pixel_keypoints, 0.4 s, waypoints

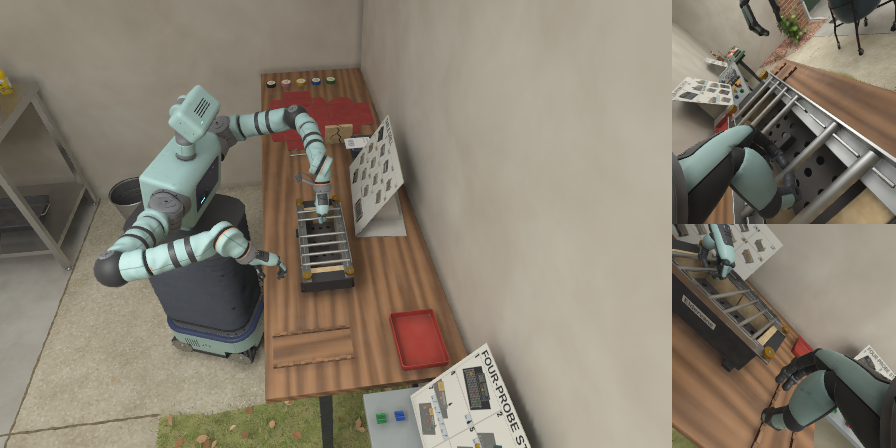R -188 147 1221, 0 70 72, 100 -5 5, 33, tips 13 17 105, 20 62 105, 5 62 106. L -54 -12 1479, -4 59 80, -16 -80 58, 2, tips 14 -26 91, 16 -43 91, 6 -38 53. Base. Camera 2026, 0 -70 -72

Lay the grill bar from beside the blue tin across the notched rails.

R430534500427575500442573500t500500500i500501500m500499499 L484461500483488502484499498t500501500i500499500m500500500 B500500500
